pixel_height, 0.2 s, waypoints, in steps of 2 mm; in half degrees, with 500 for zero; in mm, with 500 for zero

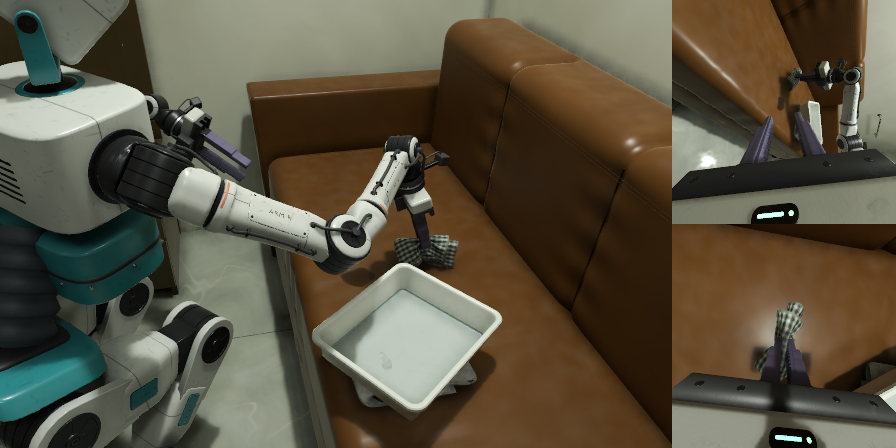R 219 757 993, 29 95 7, 22 0 -97, 10. L -217 631 1104, 83 46 -31, 39 -88 -27, 40. Camera 1236, 1 58 81, 100 -1 0

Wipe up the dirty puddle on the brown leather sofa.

R401239239499500503495 L241168302
